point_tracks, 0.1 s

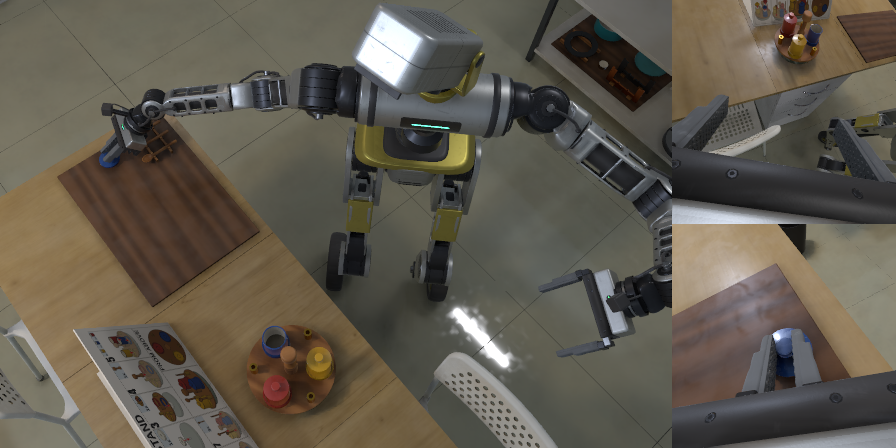R -596 -183 1711, -71 54 45, -38 -83 40, 17. L 395 173 1180, -77 35 53, -14 -91 40, 110. Base. Camera 1511, 2 -43 -90
0: (133.1, 125.2, 1.658)
1: (108.4, 158.7, 1.704)
2: (104.9, 147.4, 1.719)
10: (621.3, 299.5, 1.116)
11: (544.8, 284.7, 1.206)
12: (564.5, 354.4, 1.155)
base: (0.000, 0.000, 0.000)

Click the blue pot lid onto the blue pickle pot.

0: (133.0, 124.8, 1.651)
1: (107.4, 155.8, 1.701)
2: (105.5, 149.6, 1.709)
